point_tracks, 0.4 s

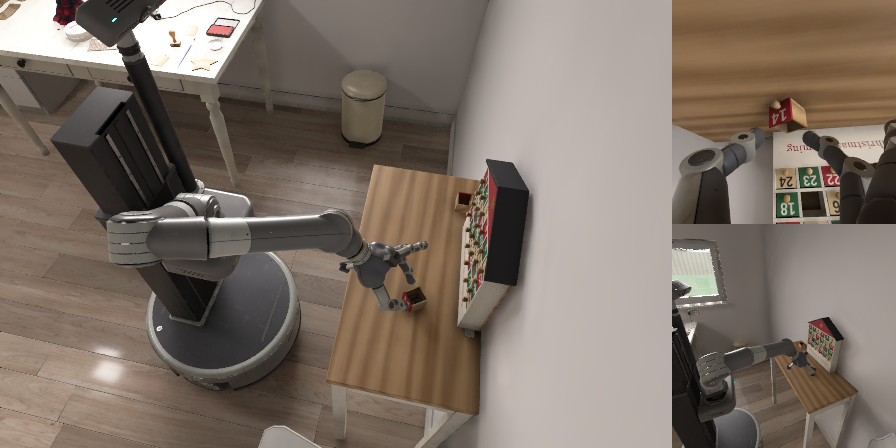R 175 168 1085, 65 56 51, 32 -82 48, 50, tips 0 -38 176, 30 125 157, 0 36 178, -30 125 157. Base. Camera 1050, -1 -58 -81
0: (375.4, 265.6, 1.024)
1: (400.8, 302.3, 1.068)
2: (407.5, 277.5, 1.102)
3: (0.000, -0.038, 0.176)
4: (0.030, 0.125, 0.157)
5: (0.000, 0.036, 0.178)
6: (-0.030, 0.125, 0.157)
base: (0.000, 0.000, 0.000)

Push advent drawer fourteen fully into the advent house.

0: (376.3, 284.0, 0.999)
1: (407.6, 307.0, 1.065)
2: (402.8, 280.2, 1.098)
4: (0.030, 0.125, 0.156)
